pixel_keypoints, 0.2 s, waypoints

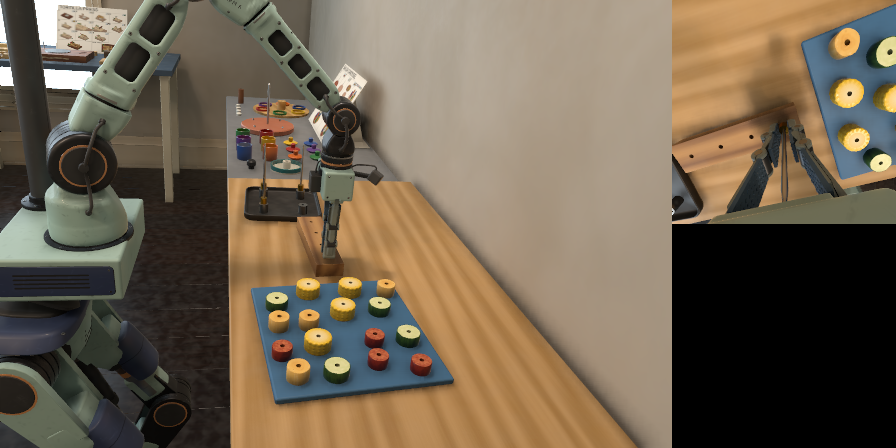R -16 47 1140, -9 91 41, 17 42 -89, 15. Base. Camera 578, 9 -90 -42

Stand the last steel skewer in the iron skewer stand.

R497438493491513491493522496 B500500500
